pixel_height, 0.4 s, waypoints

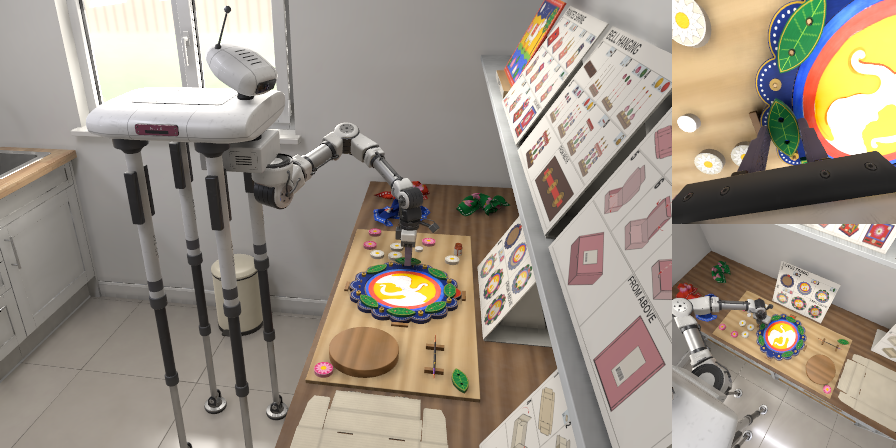R 229 948 1712, 0 100 0, -19 0 -98, 39. Base. Camera 1005, -1 43 90, 100 2 0

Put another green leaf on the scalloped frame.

R407261045500499501494 B500500500
